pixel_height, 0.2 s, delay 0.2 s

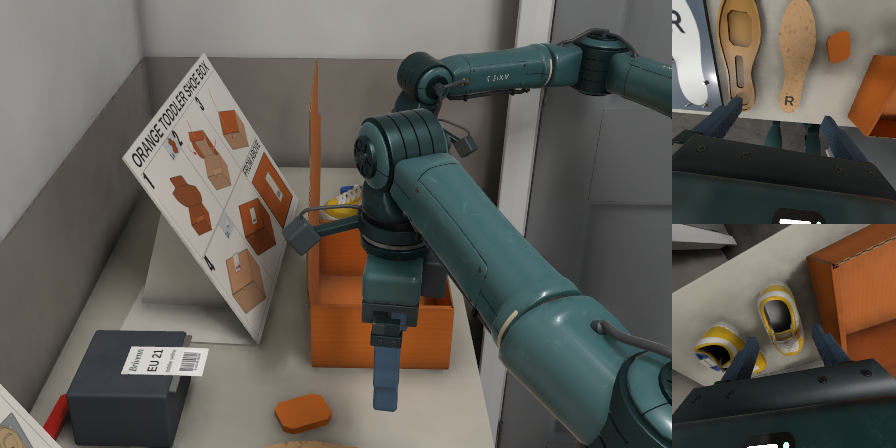R 88 572 1111, -18 98 2, -19 -1 -98, 73. L 54 474 617, 0 100 0, 15 0 99, 110. Base. Camera 655, 0 48 88, 100 0 0

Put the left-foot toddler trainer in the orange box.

R385230041500500500500
